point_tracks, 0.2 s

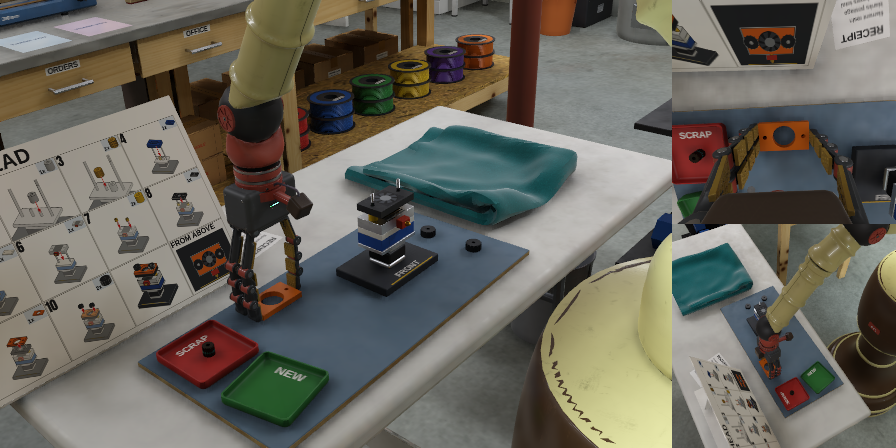R -94 98 1106, 5 88 47, 67 -38 64, 77. Camera 631, -6 -88 -47
0: (262.2, 217.6, 1.049)
1: (245.4, 305.7, 1.075)
2: (293.8, 276.3, 1.136)

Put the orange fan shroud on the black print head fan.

0: (261.7, 211.7, 1.045)
1: (246.4, 299.4, 1.072)
2: (292.2, 272.0, 1.130)
